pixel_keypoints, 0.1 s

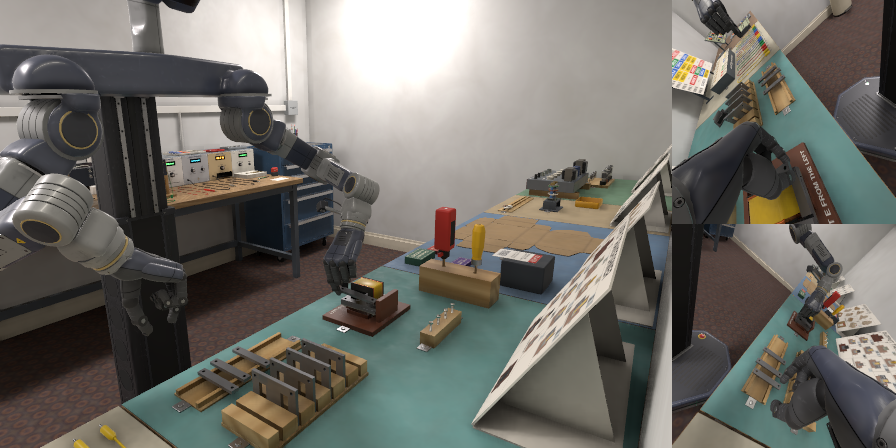R -275 150 688, 4 96 29, 61 -25 75, 15, tips 15 26 124, 15 68 125, 6 43 74, -10 40 66, -21 39 59. L 13 149 1037, 12 94 31, 53 -32 78, 2, tips 15 -34 124, 16 -59 125, 7 -45 63, -10 -42 56, -22 -41 51. Base. Camera 479, -2 -97 -25

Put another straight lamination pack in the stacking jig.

R312534500315648502333636497t500500500i500500500m500500500r500500500l500500500 L499530503508598500504602506t504468485i506530484m500500500r499500500l501501501 B500500500
